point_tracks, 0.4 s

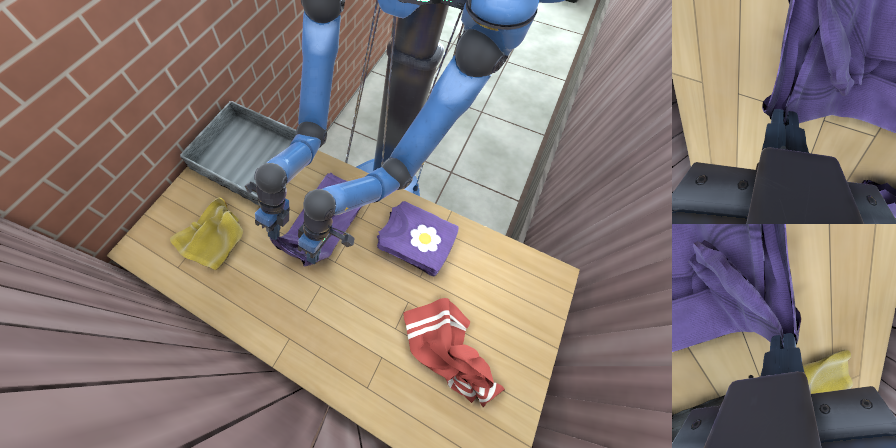R -187 29 936, -12 63 76, -49 63 -60, 2. L -66 96 902, -12 63 77, 49 -63 60, 4. Base. Camera 977, -3 -41 -91
0: (271.4, 205.7, 0.845)
1: (275.0, 230.4, 0.943)
2: (270.5, 235.1, 0.930)
10: (315.2, 231.0, 0.810)
11: (314.3, 253.5, 0.909)
12: (309.8, 259.3, 0.895)
base: (0.000, 0.000, 0.000)

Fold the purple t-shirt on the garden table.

0: (282.2, 186.6, 0.849)
1: (281.4, 216.7, 0.938)
2: (277.5, 220.3, 0.924)
10: (326.5, 210.6, 0.815)
11: (321.8, 238.8, 0.906)
12: (317.2, 244.1, 0.888)
